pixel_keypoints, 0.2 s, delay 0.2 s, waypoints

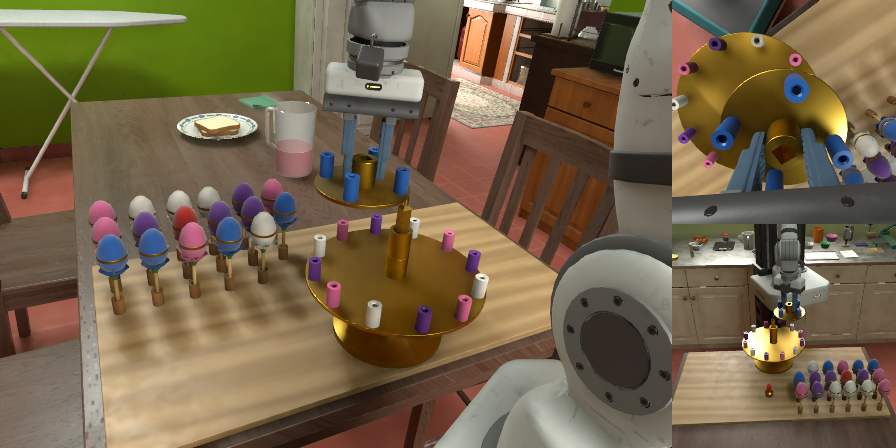R 36 -73 630, -8 87 49, -99 -10 3, 30. Base. Camera 535, 7 -87 -49

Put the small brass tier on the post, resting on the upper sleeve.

R582264520576407520559405519 B500500500
